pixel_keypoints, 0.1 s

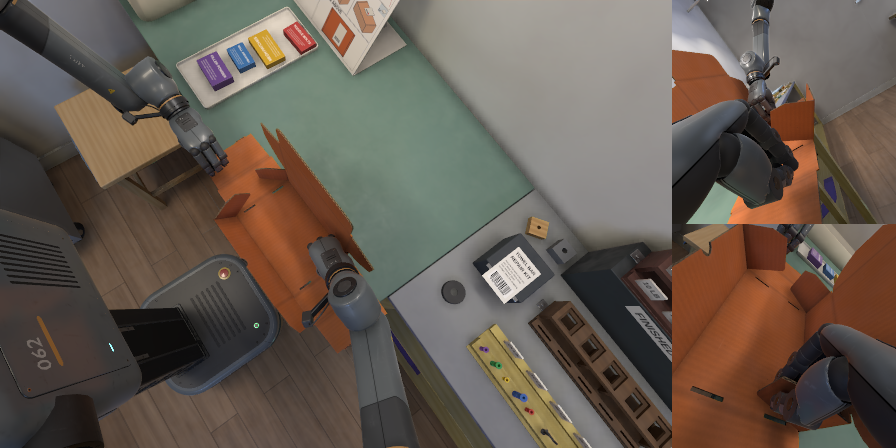R -29 85 779, 0 21 98, -42 -89 19, 0, tips 16 37 123, 24 51 124, 6 49 123, -13 48 119. L -296 -132 805, 24 61 75, -63 -49 60, 0, tips 15 -42 119, 24 -50 124, 6 -50 124, -13 -51 121. Base. Camera 1595, 6 -23 -97

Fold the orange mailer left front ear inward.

R484546511489561509485549509t504531485i499482491m500493497r500498499 L365350523394409513398413511t500508502i500497501m500498501r500500499
